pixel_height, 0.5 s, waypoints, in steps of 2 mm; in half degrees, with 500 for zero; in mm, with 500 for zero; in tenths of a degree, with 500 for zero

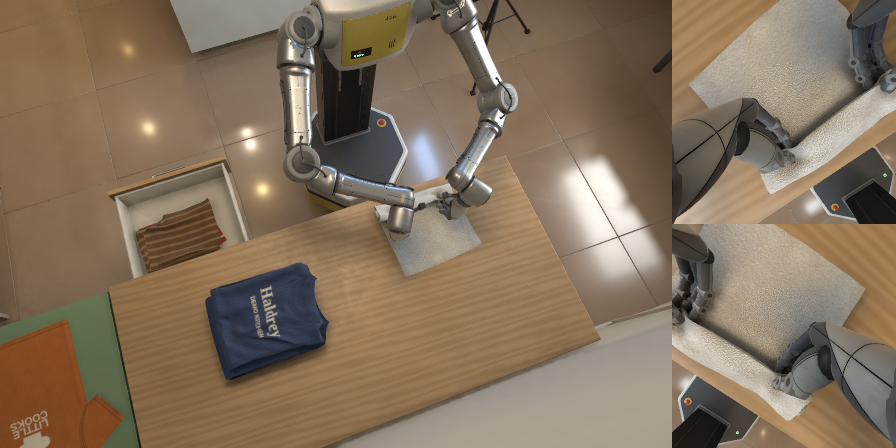R 211 1626 596, -17 65 74, 30 75 -59, 5, tips 16 38 135, 25 59 135, 7 60 135, -12 58 131. L 375 1628 661, -33 66 67, -14 -74 66, 3, tips 17 -40 135, 25 -59 135, 7 -59 135, -11 -57 131. Base. Camera 2459, 0 94 33, 100 0 0

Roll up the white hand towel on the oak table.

R394216417471500490512t499495499i500508500m500507500r500510500 L439199416469499490514t499506499i500492501m500493500r500489500 B500500500
